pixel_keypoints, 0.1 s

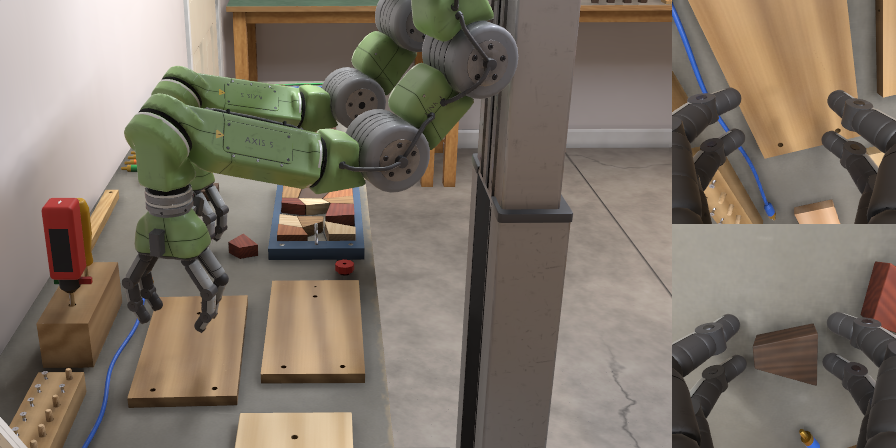R -257 16 1596, 1 92 40, 88 18 -43, 65, tips 19 -41 146, 18 40 146, -18 40 147, -18 -40 147. L -213 117 1213, 0 92 40, 96 11 -26, 65, tips 19 40 146, 18 -41 147, -18 -41 147, -18 41 147. Base. Camera 679, 0 -92 -40

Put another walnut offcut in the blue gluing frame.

R351421502335509502377524501t500500500i500500500m500500500r500500500 L336507500370635500316622500t500500500m500500500r500500500 B500500500
